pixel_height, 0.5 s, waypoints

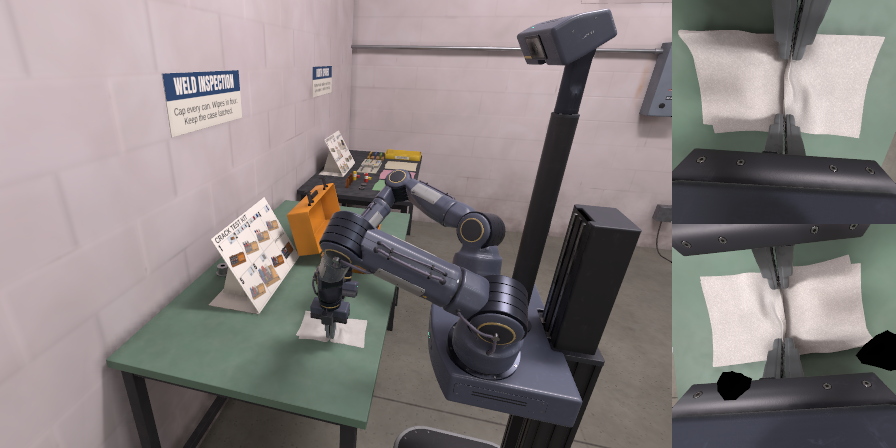R 21 782 1025, -9 93 -37, -97 0 24, 2. L -1 784 939, 2 99 11, 97 0 -24, 2. Base. Camera 804, 1 40 92, 100 -2 0

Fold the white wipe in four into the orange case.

R336308050500500500501 L330325048500500500501 B500500500
